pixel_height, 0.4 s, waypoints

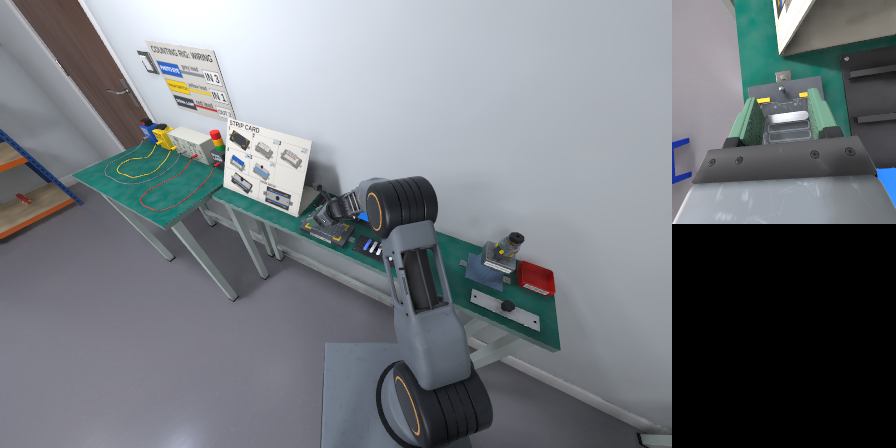R -76 617 593, -66 67 35, 47 0 88, 54. Base. Camera 667, 0 74 67, 100 0 0

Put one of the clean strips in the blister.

R315216048500500500510 B500500500
